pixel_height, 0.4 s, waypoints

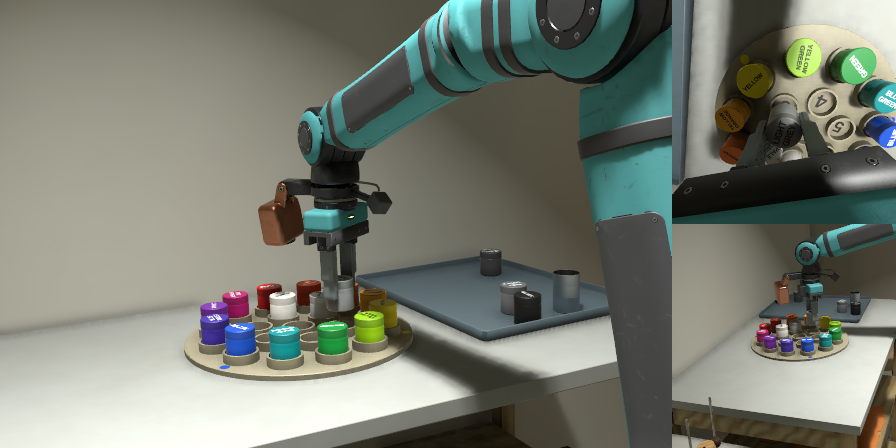R -7 283 1096, 0 100 0, -51 0 -86, 40. Camera 362, -1 17 99, 100 5 0

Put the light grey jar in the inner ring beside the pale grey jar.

R339310042500500500494
